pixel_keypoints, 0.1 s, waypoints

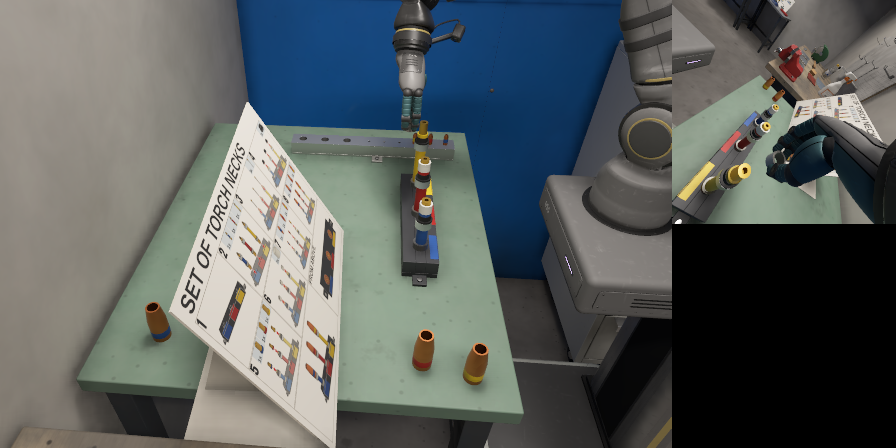R 130 -181 893, 0 76 65, -19 64 -75, 14, tips 13 26 105, 20 52 105, 5 53 105. Base. Camera 627, 0 -77 -64

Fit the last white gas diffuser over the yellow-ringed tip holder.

R595224508589320501585327514t501509497i499494498m500496498 B499500500
